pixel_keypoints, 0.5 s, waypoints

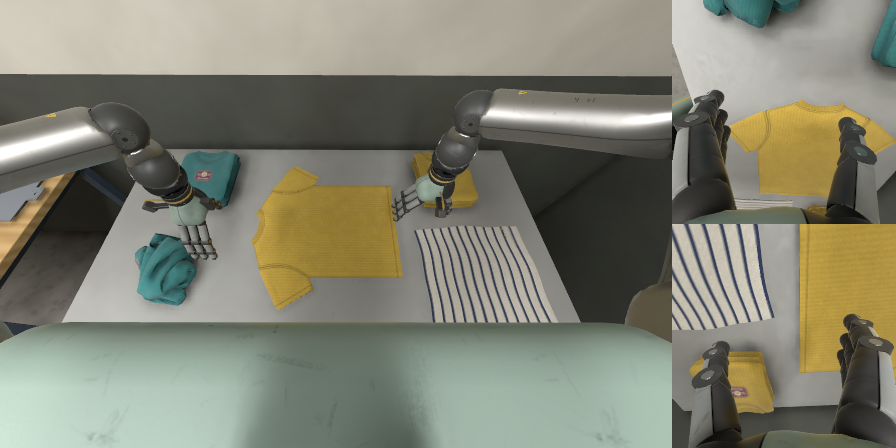R 247 -39 701, 0 50 87, -100 0 0, 126, tips 0 -75 145, 23 74 147, 0 74 147, -23 74 147. L -331 13 646, 0 50 87, 0 -87 50, 126, tips 0 76 145, 23 -74 147, 0 -74 147, -23 -74 147. Base. Head 0 60. Camera 1549, 0 -49 -87

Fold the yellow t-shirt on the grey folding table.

R598444494606478503561488486t500505500i500495500m500495500r500495500 L362481488390485487377555492t500494500i500505500m500505500r500505500 B500500500 E500499
